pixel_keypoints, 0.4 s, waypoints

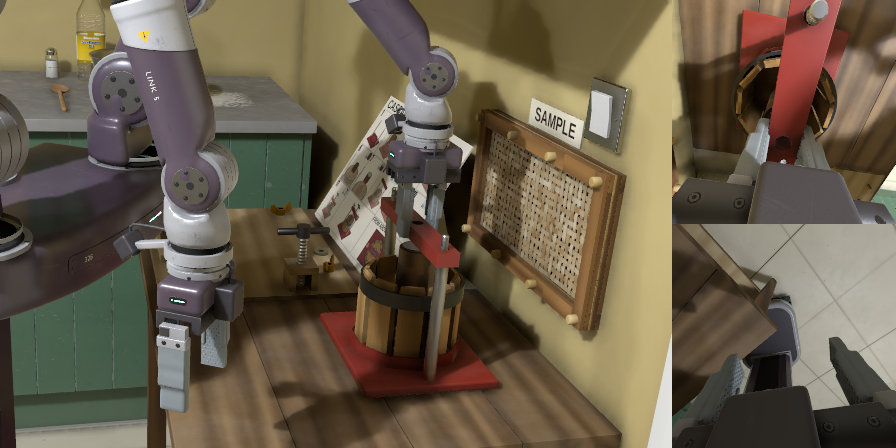R -151 163 972, -7 94 33, -26 30 -92, 94. L 117 4 1300, -7 94 33, -96 2 -27, 32. Base. Camera 624, 7 -94 -33

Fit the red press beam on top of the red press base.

R362571500 L588383500557504498602502502 B500500500
